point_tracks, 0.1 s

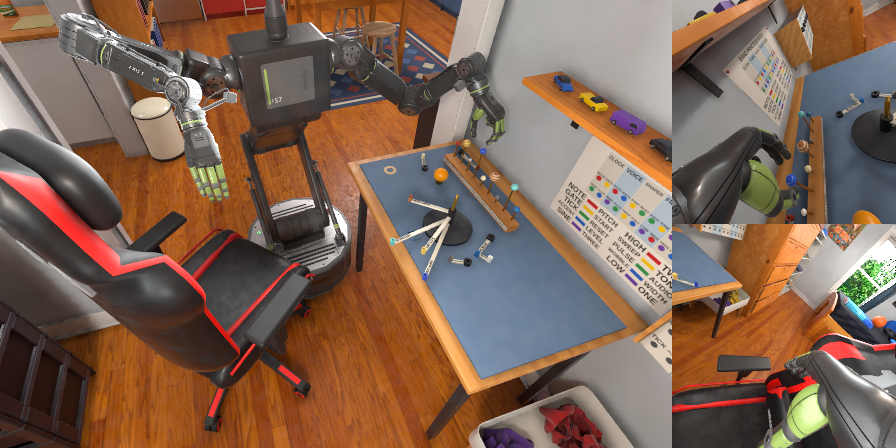R -301 -112 935, 1 67 74, 39 68 -62, 96, tips 15 -12 123, 21 106 124, 4 106 125, -13 107 122, -28 104 102. L 476 -283 1182, -2 72 69, -76 -46 46, 38, tips 15 -20 124, 24 -73 125, 6 -73 125, -10 -40 66, -21 -39 60. Base. Camera 1604, -1 -67 -74
0: (205.2, 140.3, 0.846)
1: (213.7, 166.5, 0.971)
2: (222.3, 193.8, 0.899)
3: (0.015, -0.012, 0.123)
4: (0.021, 0.106, 0.124)
5: (0.004, 0.106, 0.125)
6: (-0.013, 0.107, 0.122)
7: (-0.028, 0.104, 0.102)
10: (493.3, 100.5, 1.099)
11: (473.0, 132.7, 1.196)
12: (489.8, 139.0, 1.169)
13: (0.015, -0.020, 0.124)
14: (0.024, -0.073, 0.125)
15: (0.006, -0.073, 0.125)
16: (-0.010, -0.040, 0.066)
17: (-0.021, -0.039, 0.060)
base: (0.000, 0.000, 0.000)

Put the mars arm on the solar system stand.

0: (205.2, 140.3, 0.846)
1: (213.7, 166.4, 0.971)
2: (222.3, 193.8, 0.899)
10: (489.9, 95.5, 1.136)
11: (470.2, 127.7, 1.229)
12: (487.6, 132.4, 1.208)
